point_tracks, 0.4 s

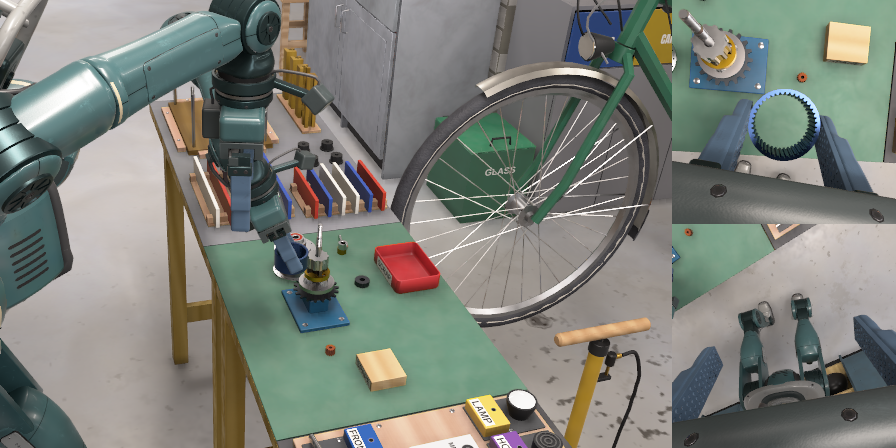R -110 -35 984, -7 85 52, 5 52 -85, 110. L -71 46 1309, 35 75 56, 20 52 -83, 52. Base. Camera 904, 7 -85 -52
0: (242.8, 98.0, 0.921)
1: (243.9, 167.1, 1.039)
2: (239.3, 221.9, 0.928)
10: (258.9, 193.3, 1.241)
11: (293.5, 265.5, 1.279)
12: (286.2, 240.1, 1.338)
base: (0.000, 0.000, 0.000)

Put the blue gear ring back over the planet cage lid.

0: (242.7, 98.1, 0.922)
1: (243.8, 167.2, 1.040)
2: (239.2, 221.8, 0.929)
10: (284.8, 148.6, 1.283)
11: (317.0, 218.0, 1.325)
12: (310.0, 198.7, 1.376)
